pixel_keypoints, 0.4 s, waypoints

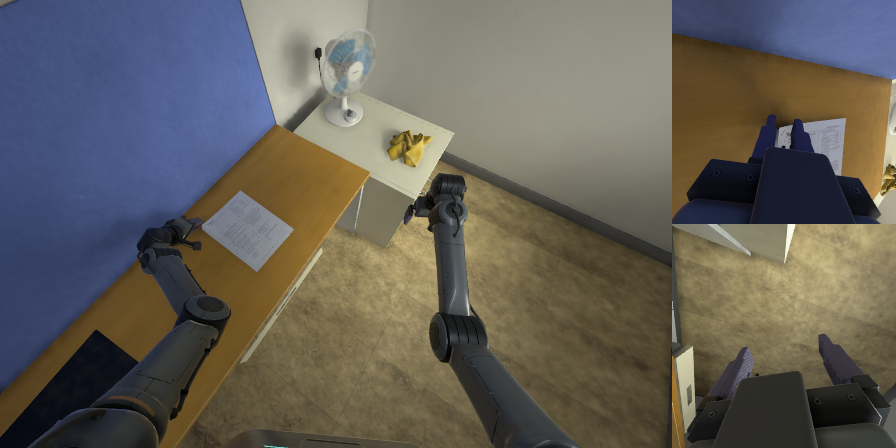R 295 -11 812, 0 41 91, 100 7 -3, 94. L -541 1 910, 2 -26 97, 63 -75 -21, 24. Base. Camera 867, 0 -41 -91

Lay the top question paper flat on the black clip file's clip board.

R597468500 L343509507366490507361503506 B500500500
